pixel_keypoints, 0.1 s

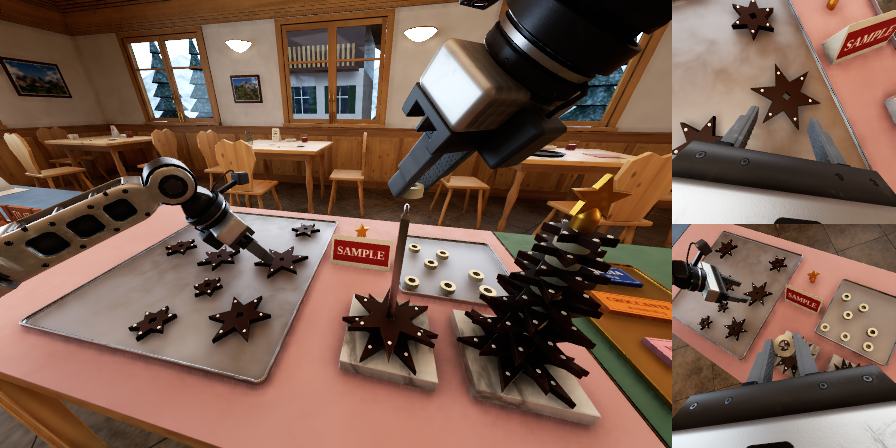R 84 -46 244, -29 43 85, 89 -21 41, 27. L -167 56 486, 40 58 71, 67 34 -66, 69. Base. Camera 1132, 0 -89 -45

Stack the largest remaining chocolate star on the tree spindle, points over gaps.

R676306543566456549579451503 L389500538439559534421534530 B500500500
